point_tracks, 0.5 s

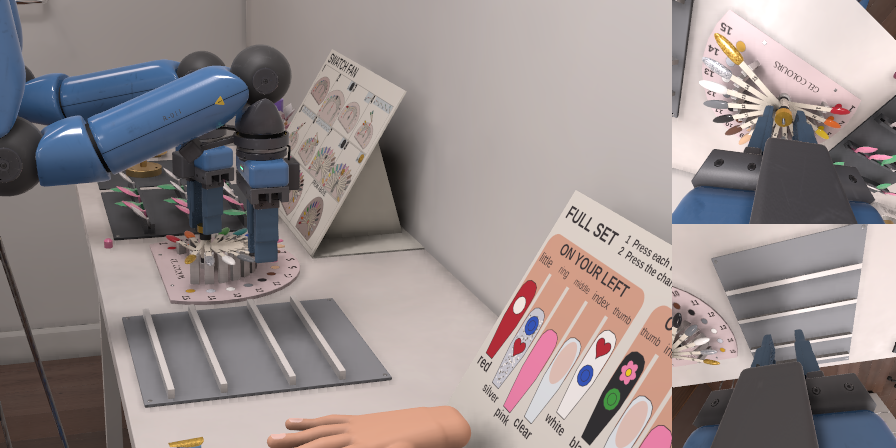R -94 30 1442, -1 95 31, 27 30 -92, 31. L -199 -3 1706, -2 95 31, -59 -26 77, 31. Base. Camera 594, 1 -95 -31
0: (260.7, 156.2, 1.405)
1: (257.6, 240.4, 1.465)
2: (265.9, 252.9, 1.419)
10: (202.8, 144.5, 1.669)
11: (196.2, 217.0, 1.726)
12: (212.8, 225.5, 1.686)
base: (0.000, 0.000, 0.000)

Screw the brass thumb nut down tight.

10: (202.9, 144.2, 1.669)
11: (187.9, 221.8, 1.701)
12: (221.3, 220.1, 1.711)
